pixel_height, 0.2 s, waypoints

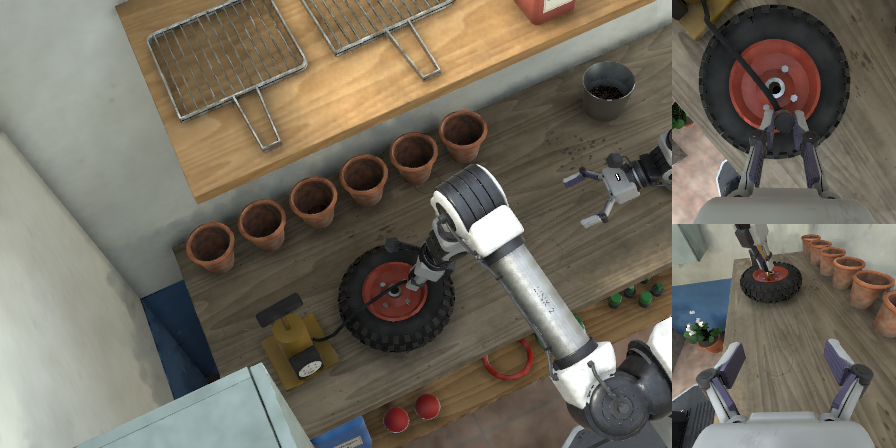R 288 1590 955, -91 38 -19, -20 0 98, 96. L -65 1632 821, -38 92 10, 26 0 96, 23. Camera 1750, -13 85 51, 99 15 0

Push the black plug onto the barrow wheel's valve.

R572203159499499500500 L415278113500500500477
